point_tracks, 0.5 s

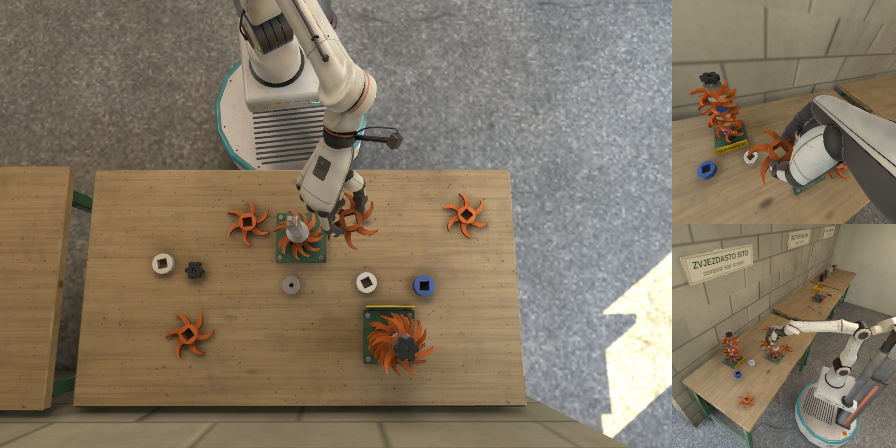R 30 -14 954, 33 44 83, -67 73 -12, 25, tips 22 36 176, 23 100 178, 9 64 89, -14 61 79, -31 59 73. Base. Camera 1214, 0 -17 -98
0: (329.8, 189.0, 0.854)
1: (355.5, 209.3, 0.956)
2: (341.9, 224.2, 0.951)
3: (0.022, 0.036, 0.176)
4: (0.023, 0.100, 0.178)
5: (0.009, 0.064, 0.089)
6: (-0.014, 0.061, 0.079)
7: (-0.031, 0.059, 0.073)
base: (0.000, 0.000, 0.000)

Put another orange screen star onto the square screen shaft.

0: (285.6, 172.9, 0.777)
1: (313.9, 203.1, 0.877)
2: (302.1, 212.0, 0.875)
3: (0.026, 0.074, 0.164)
4: (0.027, 0.063, 0.166)
7: (-0.030, 0.059, 0.073)
